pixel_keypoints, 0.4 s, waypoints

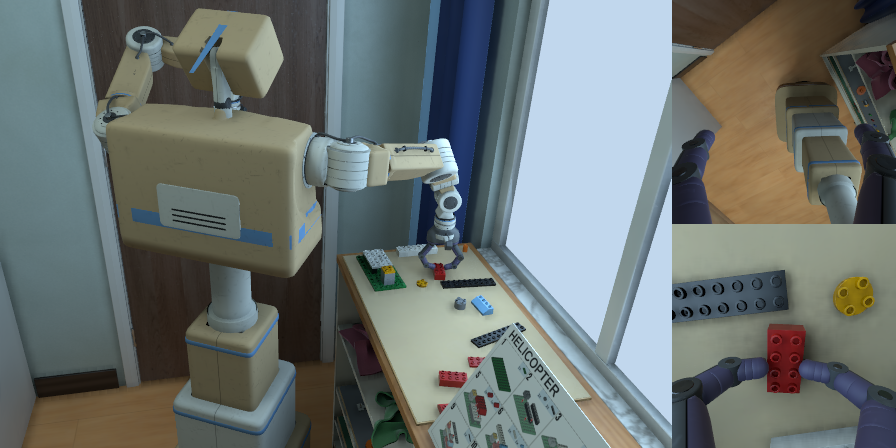R 307 135 1830, -2 89 46, -100 -3 0, 25, tips 0 -21 130, 0 20 130. L -302 -189 1795, -3 89 46, 95 16 -25, 126, tips 0 75 146, 0 -74 147. Base. Camera 1857, 3 -88 -46

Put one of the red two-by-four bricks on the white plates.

R606513499605566500598566500t500506498i500491497 L394343500 B501500500
